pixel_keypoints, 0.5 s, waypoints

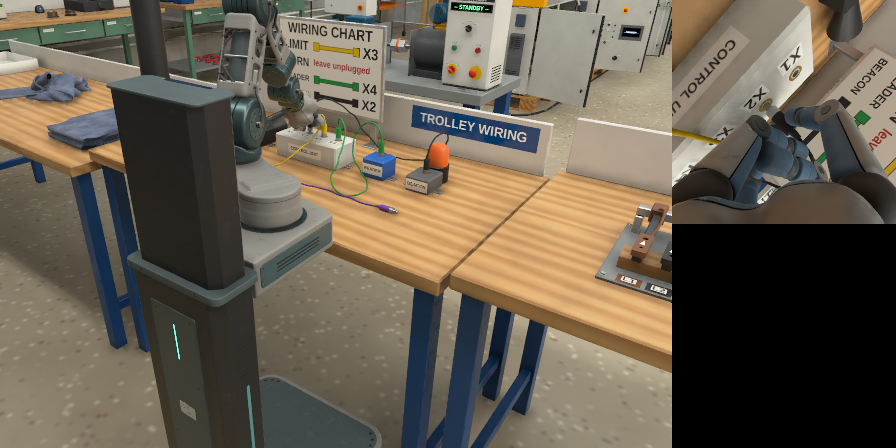R -84 -320 1706, 21 15 97, 35 -93 7, 0, tips 0 22 127, 15 0 156, 0 -18 95, -15 0 156. Base. Camera 1468, 0 -89 -46

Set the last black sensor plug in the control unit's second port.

R462330502471353502474346502t500506493i483501490m500494502r516500491 B500500500
